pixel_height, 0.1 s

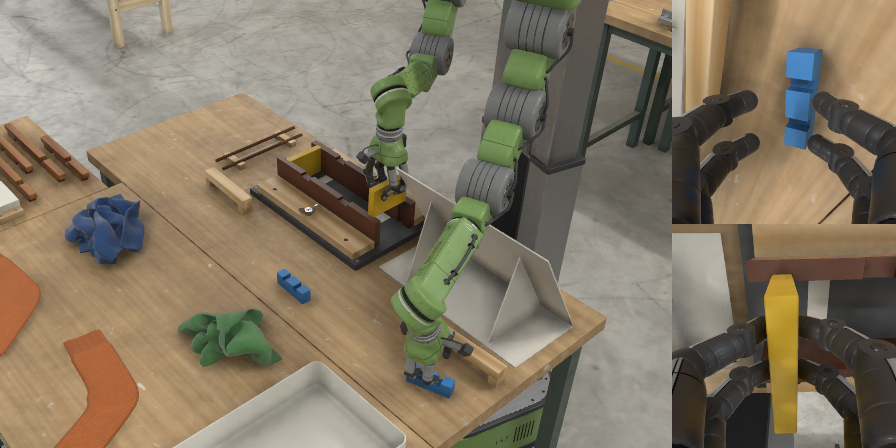R 125 1128 1640, -1 100 1, -66 -1 75, 12, tips 19 -14 146, 18 13 146, -18 14 145, -18 -14 145. L 195 1200 1152, 19 92 34, -46 39 -80, 38, tips 19 27 147, 18 -27 147, -18 -27 147, -18 27 147. Base. Camera 1273, 0 60 80, 100 -1 0

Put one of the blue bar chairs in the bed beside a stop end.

R385191140500500500488t500520490i500470483m500470483r500530483 L431361073500500500499t500500500i500500500m500500500r500500500 B500500500
